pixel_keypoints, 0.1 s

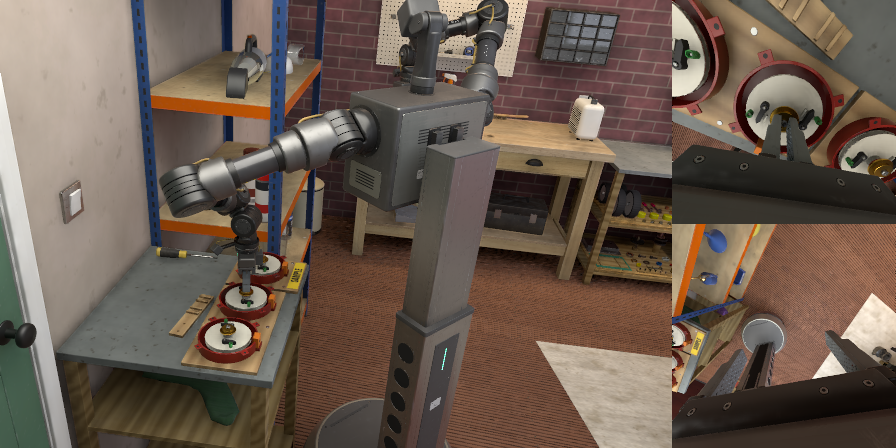R 245 -388 1972, -7 90 44, 77 -23 60, 110. L -257 178 1586, -8 90 44, -17 -44 88, 9. Base. Camera 949, 7 -90 -44

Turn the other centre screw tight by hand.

R571286500 L410536500410588498410594502 B500500500
